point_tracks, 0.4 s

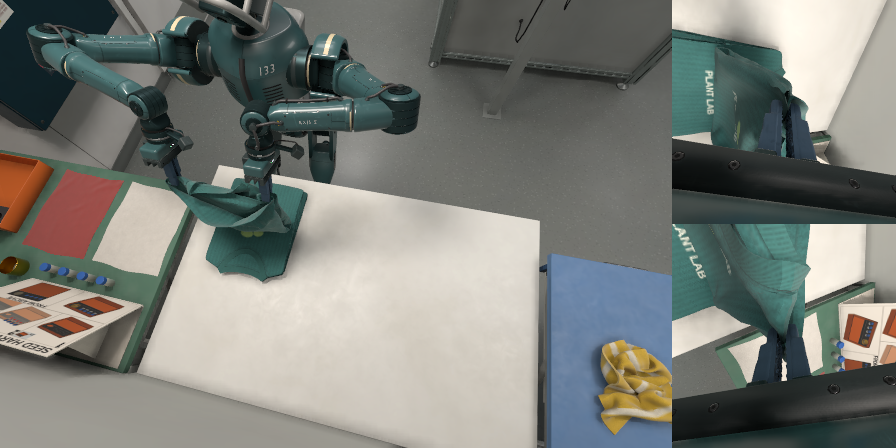R -430 -120 872, -4 72 69, -23 66 -71, 7. L -177 -74 835, -5 72 69, -23 67 -71, 6. Base. Camera 1886, -6 -35 -93
0: (160.3, 137.8, 0.789)
1: (177.8, 175.4, 0.882)
2: (172.1, 181.0, 0.863)
10: (260.8, 153.6, 0.752)
11: (264.0, 197.3, 0.825)
12: (268.0, 191.1, 0.844)
base: (0.000, 0.000, 0.000)

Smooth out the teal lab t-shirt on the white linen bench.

0: (160.3, 137.9, 0.790)
1: (177.9, 175.4, 0.882)
2: (172.0, 181.2, 0.862)
10: (260.8, 153.7, 0.752)
11: (264.1, 197.3, 0.826)
12: (268.0, 191.2, 0.844)
